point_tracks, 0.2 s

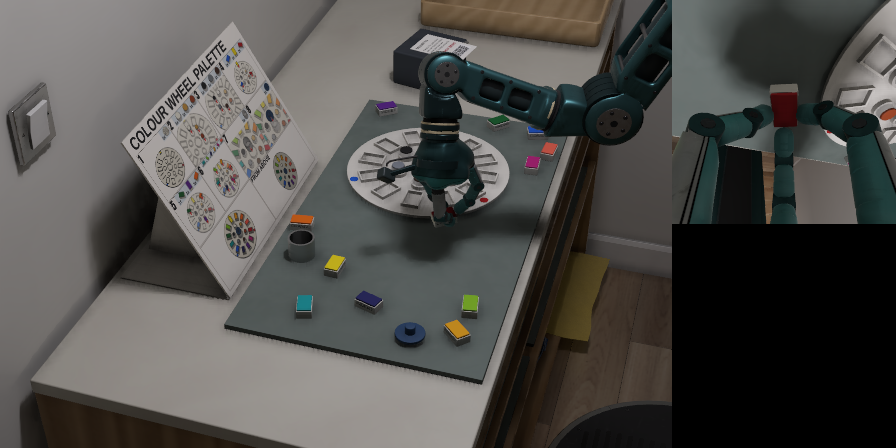R 189 -23 1821, 21 66 72, 30 -75 59, 18, tips 0 -19 152, 19 11 152, -9 5 148. Base. Camera 1121, -3 -81 -58
0: (440.6, 157.0, 1.734)
1: (448.4, 217.3, 1.810)
2: (453.9, 200.1, 1.832)
3: (0.000, -0.019, 0.152)
4: (0.019, 0.011, 0.152)
5: (-0.009, 0.005, 0.148)
base: (0.000, 0.000, 0.000)

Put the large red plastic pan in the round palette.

0: (443.9, 145.8, 1.761)
1: (454.3, 203.5, 1.838)
2: (460.7, 193.8, 1.850)
3: (0.000, -0.011, 0.149)
4: (0.007, 0.004, 0.147)
